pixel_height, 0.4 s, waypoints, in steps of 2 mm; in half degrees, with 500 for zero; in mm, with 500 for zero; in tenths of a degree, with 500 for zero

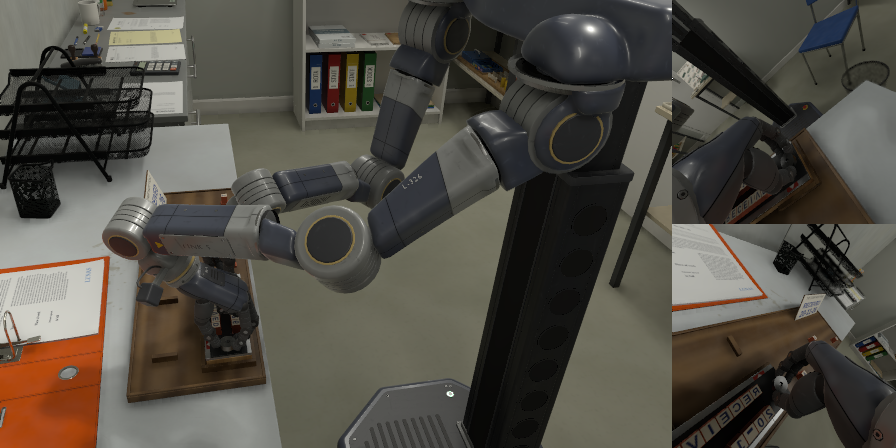R -187 663 867, 0 100 -1, -63 1 77, 17, tips 14 31 124, 24 63 125, 6 62 125, -10 43 56, -22 42 51. L -149 661 691, 0 100 1, -99 0 -13, 17, tips 15 -31 124, 24 -62 125, 6 -63 125, -10 -43 56, -22 -42 51. Base. Camera 1461, 2 54 84, 100 -4 0

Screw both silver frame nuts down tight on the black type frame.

R220272399501500500503t500498500i500502500m500502500r499500500l500500500 L226338400500500500502t500502500i499498500m500498500r500500500l500500500 B500500500
